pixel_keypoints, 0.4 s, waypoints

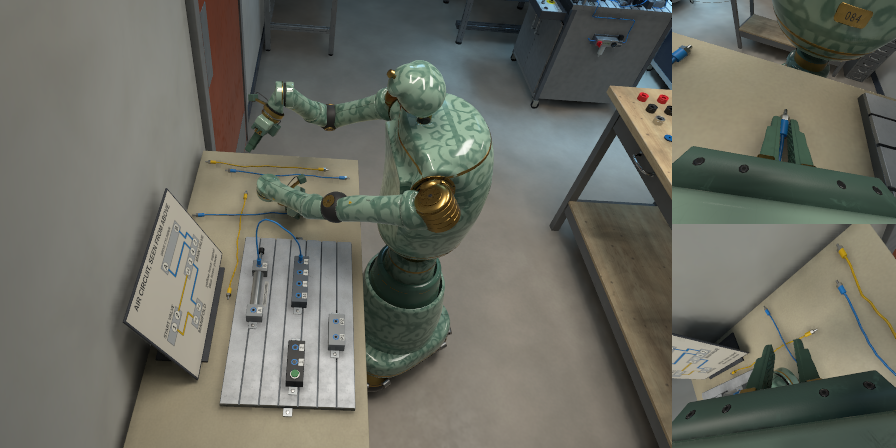R -278 -254 1696, -56 72 41, 20 -36 91, 28. L -59 -39 1798, 78 38 50, 7 74 -66, 11. Base. Camera 1324, 8 -67 -74

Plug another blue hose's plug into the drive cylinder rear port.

R425355499404401501409394500 L459449477481480488482473484 B500500500
